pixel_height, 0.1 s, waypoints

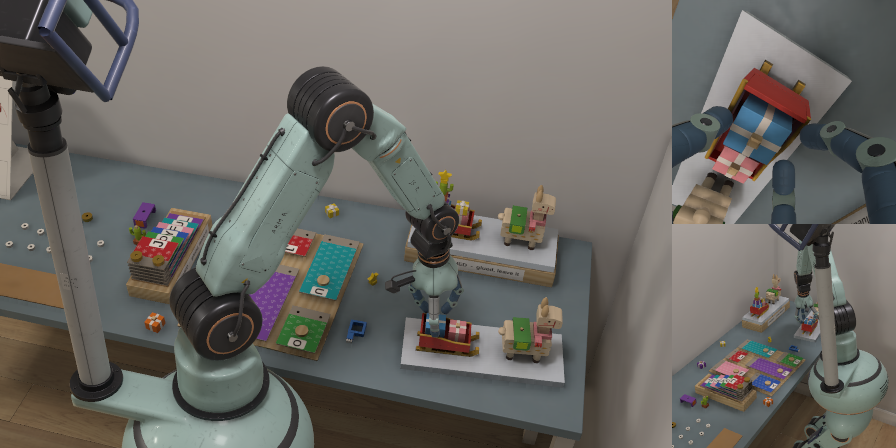R 192 1263 1051, 10 99 -4, 14 3 99, 45, tips 0 -51 147, 20 11 147, -16 9 146. Base. Camera 1354, 0 70 72, 100 1 0

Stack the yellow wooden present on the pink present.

R428287131499483502498t500500500i498499501m499500500 B500501500
